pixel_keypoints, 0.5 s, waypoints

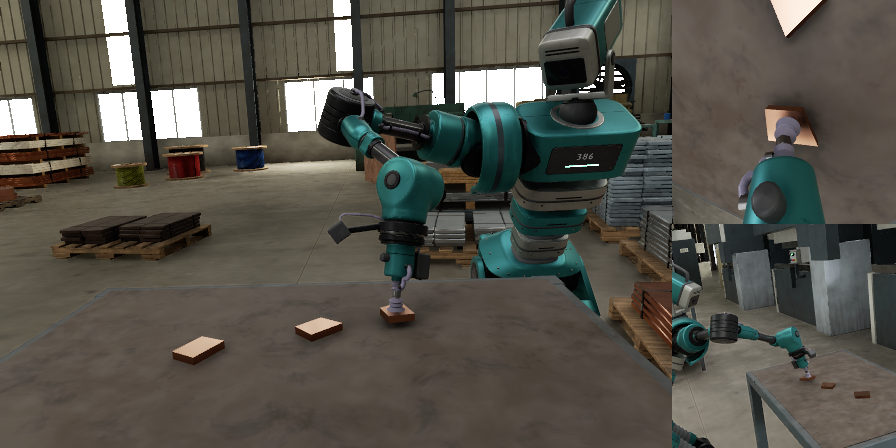R 80 126 689, -11 99 -9, -42 3 90, 0. Camera 1127, -5 -98 -20

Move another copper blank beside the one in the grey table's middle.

R557467479553600478545598479
